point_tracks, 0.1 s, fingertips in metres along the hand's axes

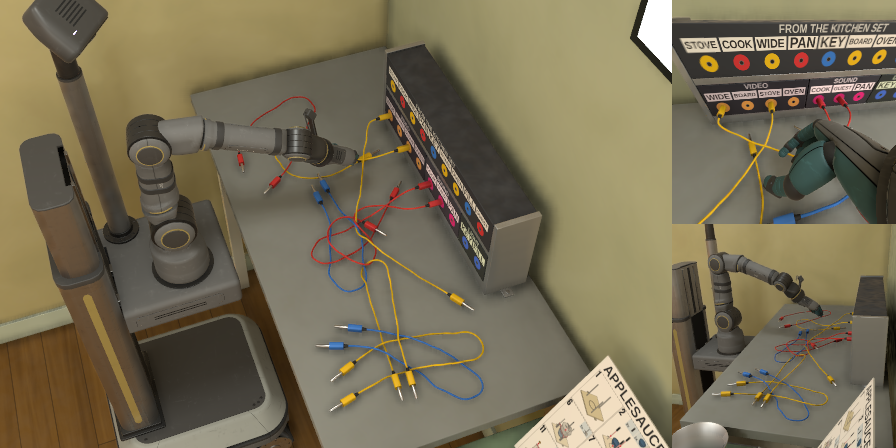R 13 -161 2064, -5 -2 100, 97 25 6, 18, tips 12 18 104, 13 61 105, 5 36 62. Base. Camera 1580, -2 -64 -77
0: (343.5, 151.8, 1.944)
1: (332.5, 152.9, 2.063)
2: (348.0, 156.9, 2.065)
3 thumb: (0.012, 0.018, 0.104)
4 index: (0.013, 0.061, 0.105)
5 middle: (0.005, 0.036, 0.062)
base: (0.000, 0.000, 0.000)

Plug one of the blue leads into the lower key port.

0: (343.5, 160.7, 1.932)
1: (328.9, 164.3, 2.049)
2: (345.1, 165.5, 2.054)
5 middle: (0.006, 0.036, 0.062)
